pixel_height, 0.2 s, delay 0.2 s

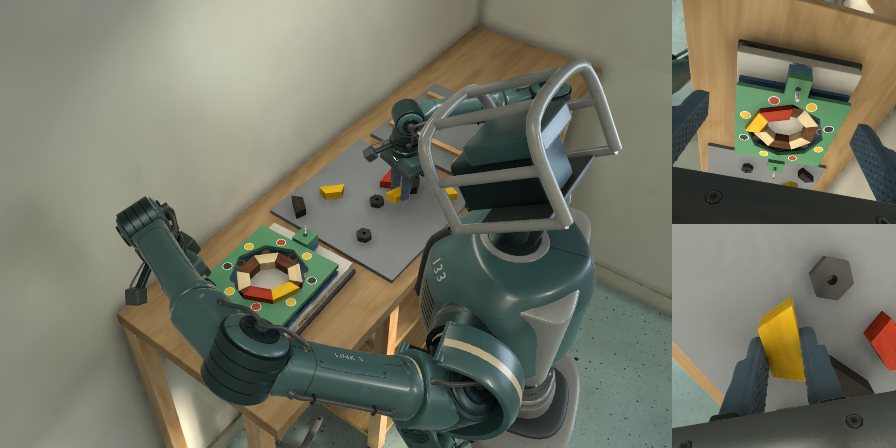R 153 1061 1196, -1 100 0, -57 0 82, 25. L -238 883 747, 17 96 23, -80 0 60, 110. Base. Camera 1139, 0 70 71, 100 0 0

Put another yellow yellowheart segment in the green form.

R373186139500465500475 L193287255 B500500500
